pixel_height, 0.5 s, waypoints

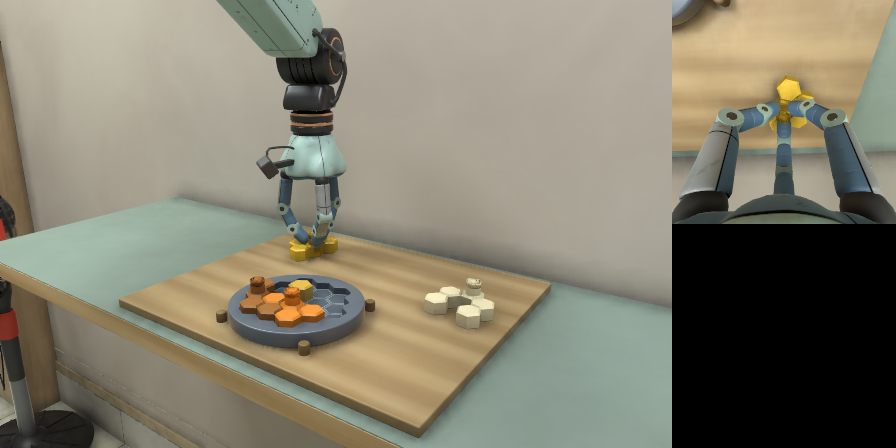R -35 259 779, 0 100 0, -36 0 93, 12, tips 0 -14 146, 12 6 147, -12 7 147. Camera 303, 0 30 95, 100 1 0

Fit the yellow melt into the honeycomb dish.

R312215073500500500488t500511495i485492490m514492492
